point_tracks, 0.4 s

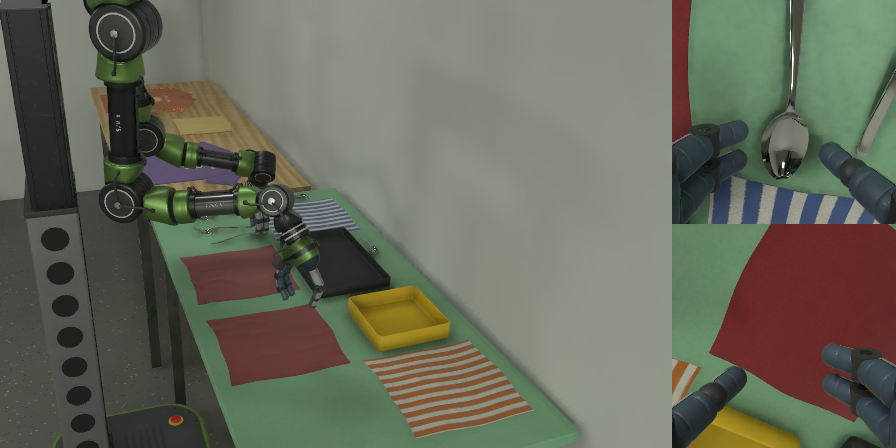R -82 168 1657, -3 91 42, -82 -26 51, 53, tips 0 -35 145, 12 35 146, -12 35 146. L -249 6 2263, -3 90 43, -44 -39 81, 50, tips 0 34 146, 12 -33 147, -12 -33 147. Base. Camera 1014, 3 -90 -43
0: (300.0, 249.5, 1.606)
1: (312.2, 300.7, 1.638)
2: (287.1, 290.8, 1.675)
3: (0.000, -0.035, 0.145)
4: (0.012, 0.035, 0.146)
5: (-0.012, 0.035, 0.146)
10: (255.1, 189.9, 2.212)
11: (252.1, 220.6, 2.291)
12: (259.9, 229.4, 2.235)
13: (0.000, 0.034, 0.146)
14: (0.012, -0.033, 0.147)
15: (-0.012, -0.033, 0.147)
base: (0.000, 0.000, 0.000)

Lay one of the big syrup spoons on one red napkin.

0: (300.0, 249.5, 1.606)
1: (312.2, 300.7, 1.638)
2: (287.2, 290.8, 1.675)
3: (0.000, -0.035, 0.146)
4: (0.012, 0.034, 0.146)
5: (-0.012, 0.034, 0.146)
10: (255.5, 195.1, 2.220)
11: (252.6, 225.7, 2.299)
12: (260.2, 234.3, 2.244)
13: (0.000, 0.033, 0.146)
14: (0.012, -0.032, 0.147)
15: (-0.012, -0.032, 0.147)
